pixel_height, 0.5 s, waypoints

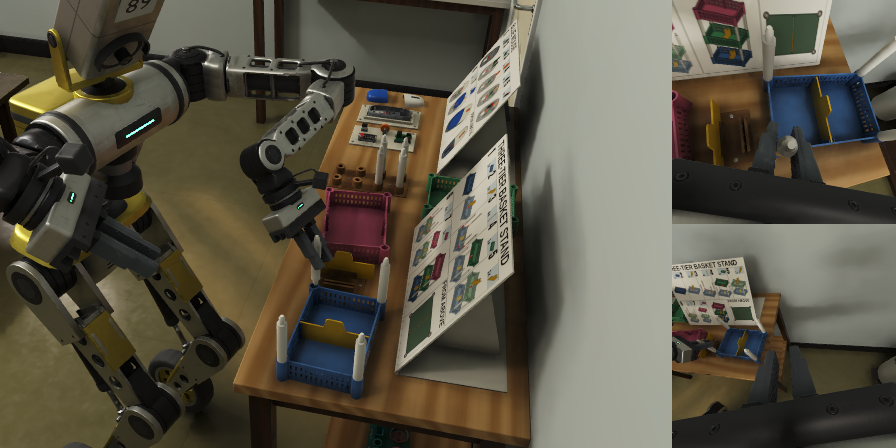R -193 513 599, 76 64 8, 10 0 -100, 15. L 9 802 953, 53 78 -34, -54 1 -84, 16. Base. Camera 920, 3 60 80, 100 -4 0

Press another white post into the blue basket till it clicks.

L319261110499501500484
